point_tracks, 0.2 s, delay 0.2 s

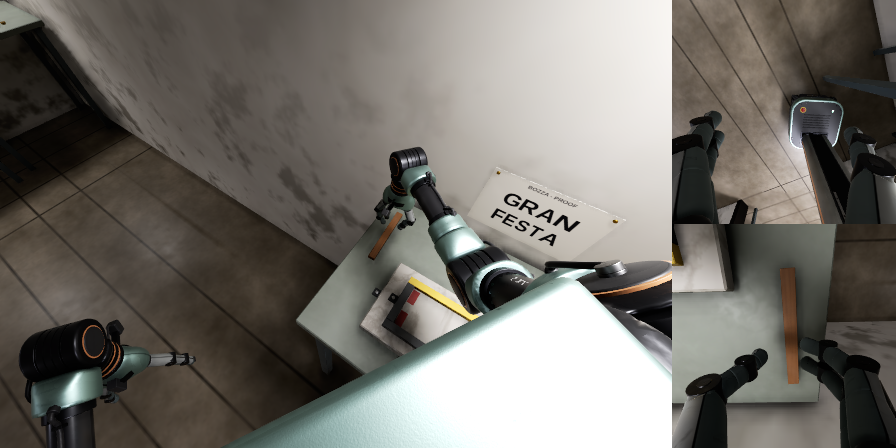R 172 -7 887, 0 58 81, -83 -45 33, 34, tips 0 -26 145, 12 25 146, -12 25 146. L -381 314 605, 0 58 81, 91 -33 24, 126, tips 0 75 145, 12 -74 147, -12 -74 147. Base. Camera 1676, 0 -58 -81
0: (398.7, 194.4, 0.790)
1: (399.9, 224.7, 0.878)
2: (383.9, 216.6, 0.896)
3: (0.000, -0.026, 0.145)
4: (0.012, 0.025, 0.146)
5: (-0.012, 0.025, 0.146)
10: (115.0, 363.7, 0.507)
11: (187.0, 359.3, 0.622)
12: (111.7, 391.2, 0.587)
13: (0.000, 0.075, 0.145)
14: (0.012, -0.074, 0.147)
15: (-0.012, -0.074, 0.147)
base: (0.000, 0.000, 0.000)

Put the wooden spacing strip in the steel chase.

0: (398.8, 194.6, 0.788)
1: (400.1, 224.9, 0.877)
2: (383.9, 216.7, 0.894)
3: (0.000, -0.027, 0.146)
10: (114.4, 364.7, 0.506)
11: (186.6, 360.0, 0.621)
12: (111.2, 392.0, 0.586)
base: (0.004, -0.003, 0.022)
